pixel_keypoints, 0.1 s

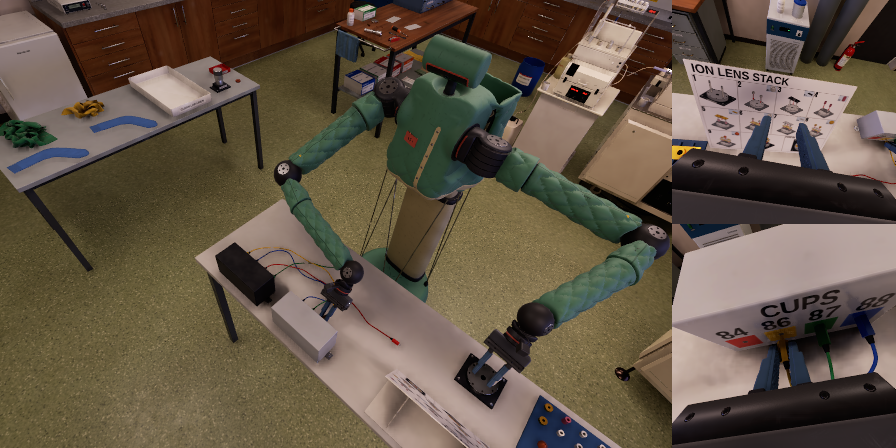R -46 354 1383, -50 84 19, -75 -54 38, 14. L 406 417 996, -60 79 15, -67 -60 44, 36. Base. Camera 1326, 8 -65 -75

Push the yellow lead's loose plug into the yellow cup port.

R502600498487641500484635496 L675677500
